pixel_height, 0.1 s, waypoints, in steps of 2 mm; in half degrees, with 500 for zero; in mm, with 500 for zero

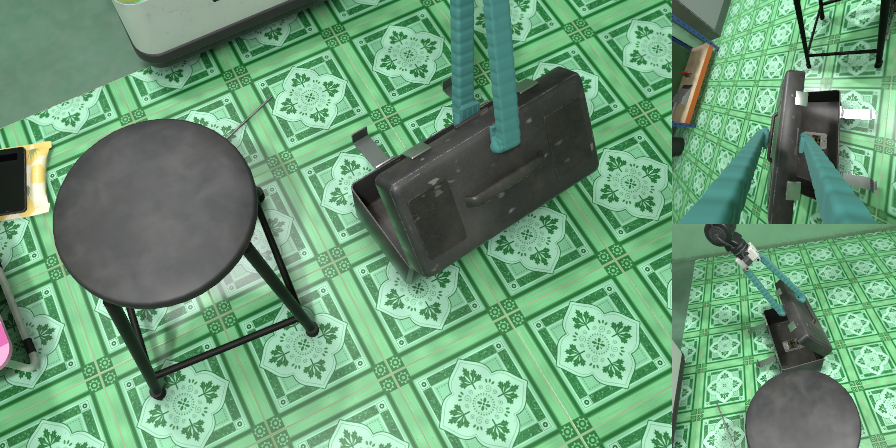R 205 1003 594, 13 85 -51, -46 51 73, 78. Camera 1315, -4 92 39, 100 4 0

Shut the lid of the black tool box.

R466116139479496480499
